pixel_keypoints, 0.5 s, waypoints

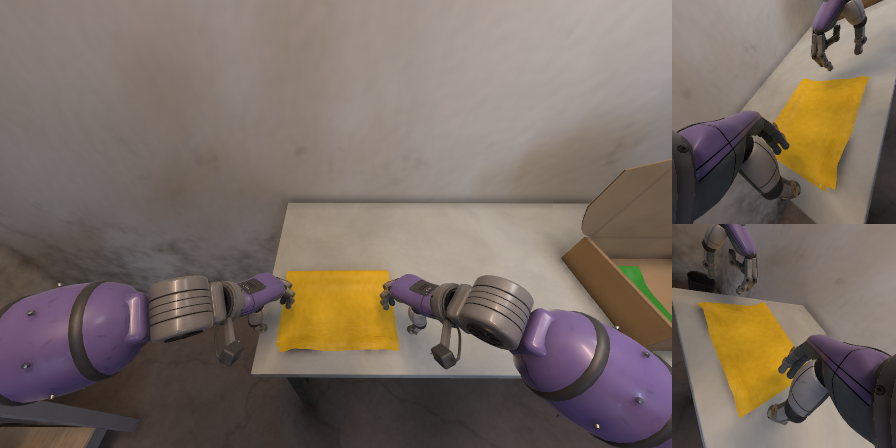R 134 192 503, 1 70 72, -56 -59 58, 49, tips 15 15 125, 24 79 126, 6 79 125, -10 40 66. L -129 189 506, 0 70 72, -57 59 -57, 49, tips 15 -14 124, 23 -79 125, 6 -79 125, -10 -40 66. Base. Head 0 46. Camera 1385, 0 -70 -72

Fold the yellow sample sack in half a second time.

R518598493532652512499628479t500500500i500500500m500499500r500500499 L426542617422595622452581575t500501499i501500500m500500500r500499500 B500500500
